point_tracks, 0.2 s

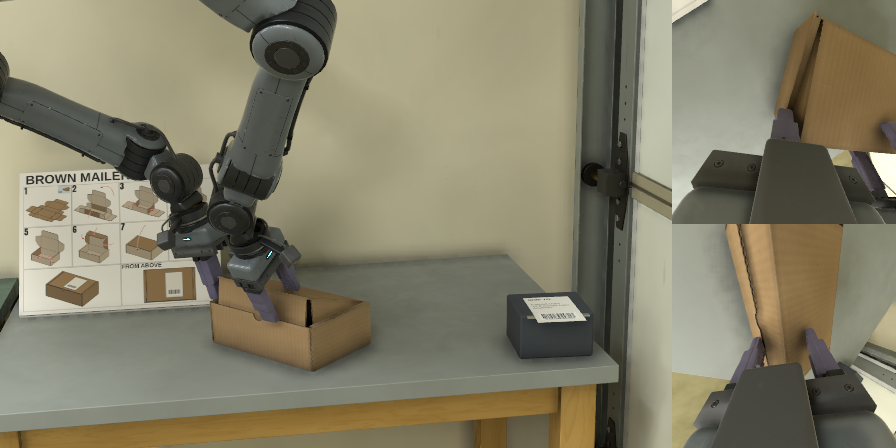R -91 122 1688, 31 72 63, 46 -69 56, 60. L -205 114 1788, 29 91 28, 80 -8 -59, 0. Base. Camera 1471, -3 -97 -26
0: (252.6, 245.8, 1.613)
1: (266.5, 315.9, 1.666)
2: (290.8, 280.1, 1.711)
10: (193.0, 225.4, 1.754)
11: (220.4, 288.7, 1.782)
12: (211.9, 289.2, 1.794)
base: (0.000, 0.000, 0.000)

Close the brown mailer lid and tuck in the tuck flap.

0: (250.7, 260.0, 1.615)
1: (264.4, 329.6, 1.667)
2: (288.5, 293.9, 1.713)
10: (191.0, 230.3, 1.753)
11: (217.8, 293.8, 1.782)
12: (209.2, 294.1, 1.793)
